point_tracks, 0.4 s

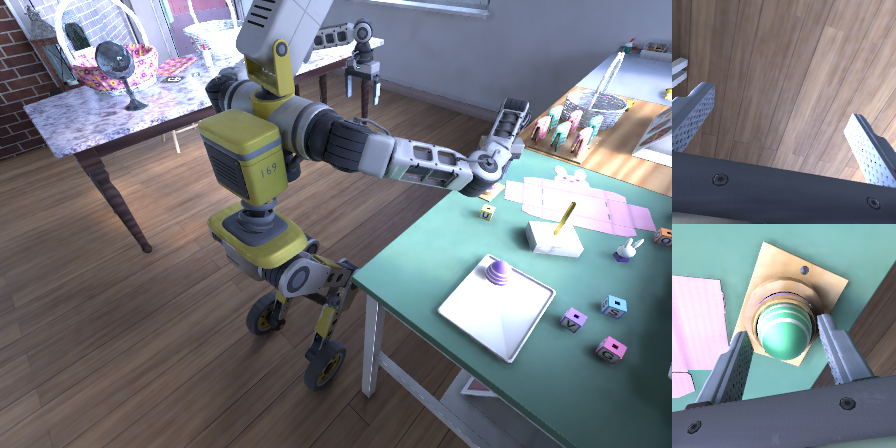R 486 -155 1006, 3 73 69, -99 -9 14, 56. L 93 -458 1150, 4 73 69, -75 -43 50, 110. Base. Camera 652, -4 -73 -69
0: (501.7, 139.2, 0.924)
1: (501.9, 174.5, 1.001)
2: (476.6, 172.9, 1.012)
10: (361.5, 60.0, 1.068)
11: (346.9, 91.8, 1.182)
12: (375.4, 100.2, 1.118)
base: (0.000, 0.000, 0.000)

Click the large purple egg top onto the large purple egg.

0: (509.2, 133.0, 0.862)
1: (509.3, 171.2, 0.939)
2: (481.3, 169.4, 0.950)
10: (361.4, 60.0, 1.068)
11: (346.9, 91.8, 1.182)
12: (375.4, 100.2, 1.117)
